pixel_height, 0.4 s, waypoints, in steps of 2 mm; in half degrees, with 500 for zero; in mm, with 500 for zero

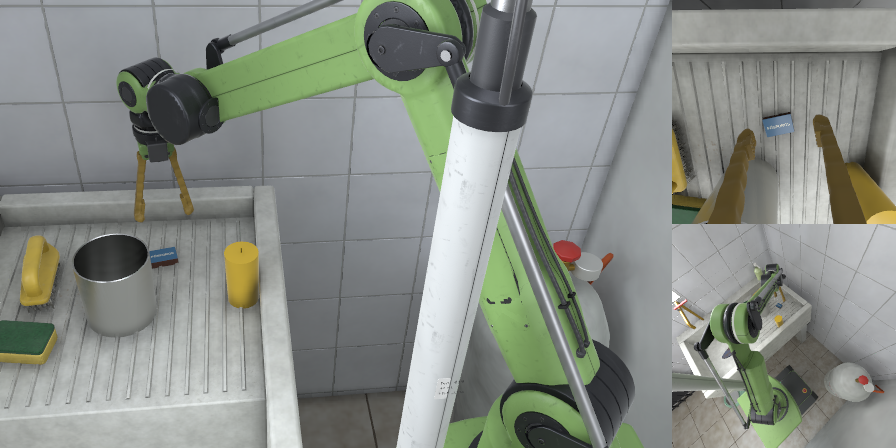R -283 789 1021, 0 100 -1, 95 0 33, 73. Camera 1714, 3 62 78, 100 -5 0

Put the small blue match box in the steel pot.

R161216459
